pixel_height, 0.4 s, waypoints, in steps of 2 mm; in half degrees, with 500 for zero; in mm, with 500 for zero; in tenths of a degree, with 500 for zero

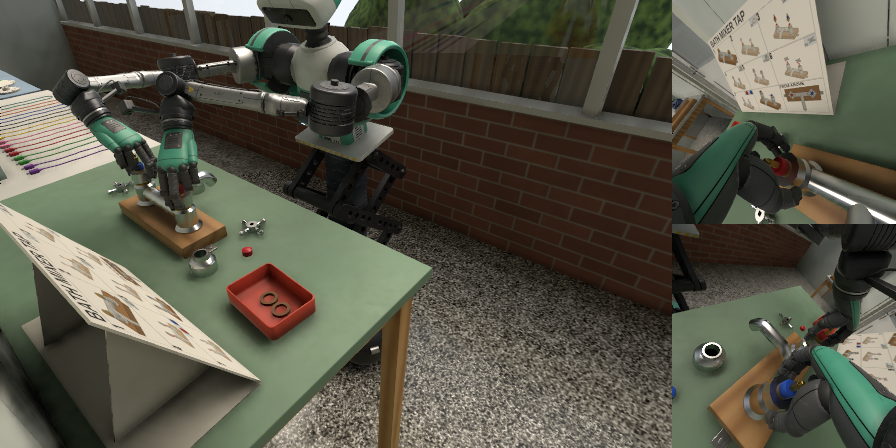R -483 421 858, 1 100 0, 91 -1 -42, 49, tips 15 14 125, 24 79 126, 6 79 126, -10 41 66, -21 40 59. L -348 421 738, -1 100 0, -10 0 100, 50, tips 15 -14 125, 24 -79 125, 6 -79 125, -10 -40 66, -21 -39 60. Base. Camera 1380, -2 56 83, 100 4 0

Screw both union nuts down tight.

R140171480501498500501t500500500i500500500m500499500r500500500l500500500 L179195480500497499501t500500500i500500500m500500500l500500500 B500500500
